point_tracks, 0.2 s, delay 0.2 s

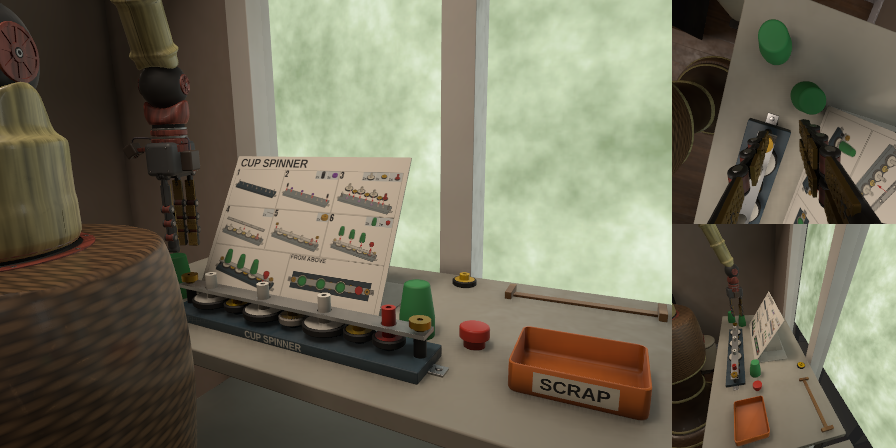R -293 26 913, 4 98 22, 20 -22 95, 39. Camera 338, -4 -98 -21
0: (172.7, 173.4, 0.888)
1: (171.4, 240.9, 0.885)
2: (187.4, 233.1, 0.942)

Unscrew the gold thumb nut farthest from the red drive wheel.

0: (179.0, 182.1, 0.856)
1: (169.5, 250.4, 0.867)
2: (201.9, 245.0, 0.896)
